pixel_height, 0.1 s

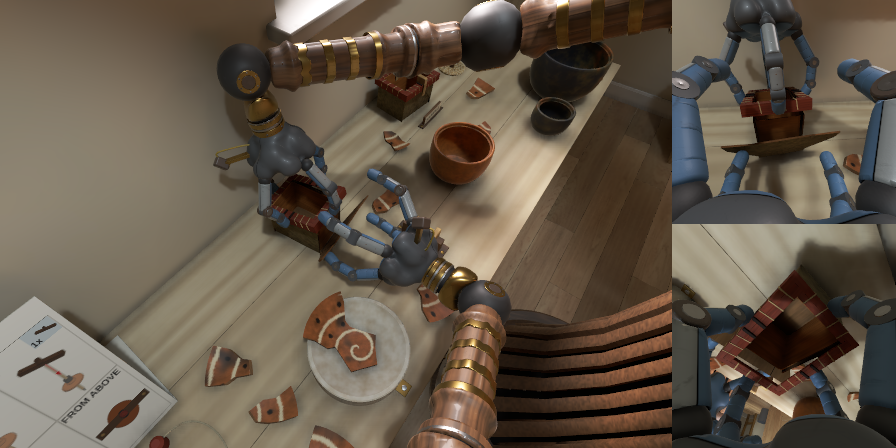R -83 606 468, 23 97 -13, 53 -1 85, 110, tips 0 -63 178, 78 3 178, 0 67 178, -79 4 179. L 23 593 406, -75 6 66, 44 -69 57, 168, tips 0 95 179, 95 0 179, 0 -93 179, -95 0 179. Base. Camera 720, -1 83 55, 100 2 0

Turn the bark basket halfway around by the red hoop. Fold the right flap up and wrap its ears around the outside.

R301199113498500499485t500516497i457509492m500453485r548509489 L348217126502491500499t500500500i500500500m500500500r500500500 B500500500
